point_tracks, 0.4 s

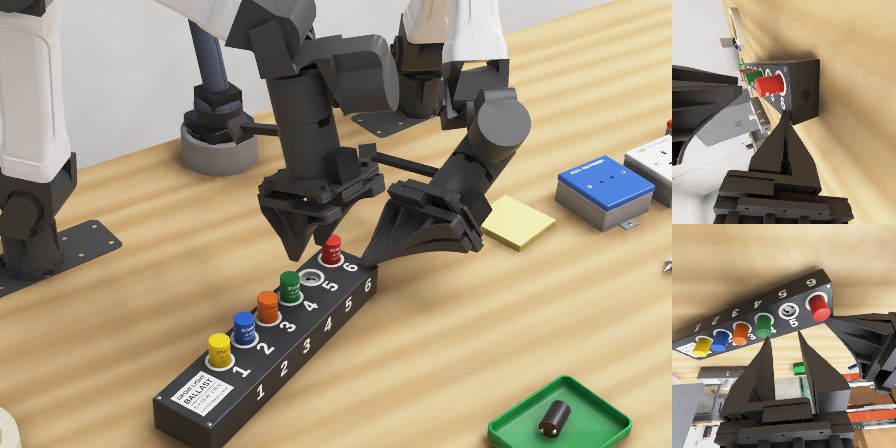R -32 20 1163, 20 90 39, 69 -41 60, 36. L 35 37 1219, -59 75 -30, 45 62 64, 0. Camera 793, 3 -81 -59
0: (279.1, 136.0, 1.117)
1: (285.4, 253.6, 1.146)
2: (322.7, 231.3, 1.180)
10: (428.8, 176.7, 1.255)
11: (370.9, 262.0, 1.226)
12: (363.1, 251.1, 1.213)

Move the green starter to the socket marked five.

0: (263.3, 160.7, 1.110)
1: (268.8, 278.3, 1.140)
2: (307.6, 255.5, 1.173)
10: (428.9, 176.6, 1.255)
11: (371.0, 262.0, 1.226)
12: (363.2, 251.1, 1.213)
